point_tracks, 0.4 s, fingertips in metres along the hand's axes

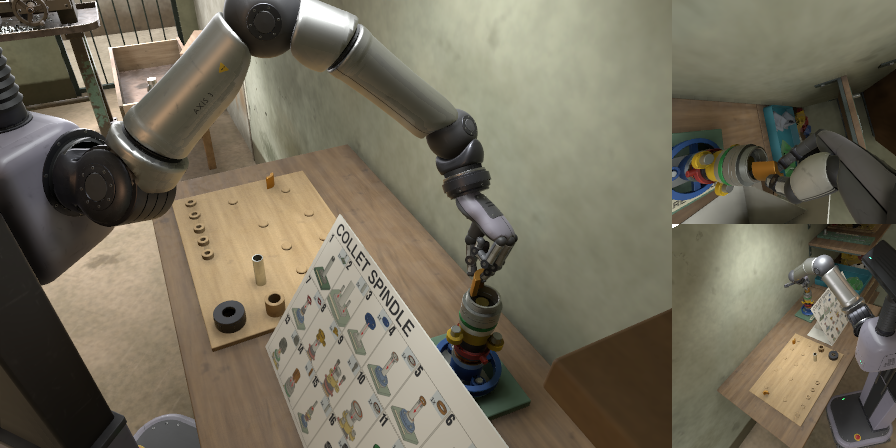R 206 70 687, -19 91 37, 71 39 -59, 0, tips 13 29 104, 14 46 106, 5 37 55, -8 35 48. Base. Camera 730, -1 -78 -62
0: (505.3, 193.5, 0.642)
1: (472.5, 268.7, 0.693)
2: (484.9, 274.9, 0.681)
3 thumb: (0.013, 0.029, 0.104)
4 index: (0.014, 0.046, 0.106)
5 middle: (0.005, 0.037, 0.055)
6 ring: (-0.008, 0.035, 0.048)
base: (0.000, 0.000, 0.000)

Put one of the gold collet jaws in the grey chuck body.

0: (501.4, 209.0, 0.659)
1: (469.6, 281.3, 0.709)
2: (481.7, 287.6, 0.697)
3 thumb: (0.014, 0.037, 0.102)
4 index: (0.016, 0.038, 0.103)
5 middle: (0.005, 0.038, 0.055)
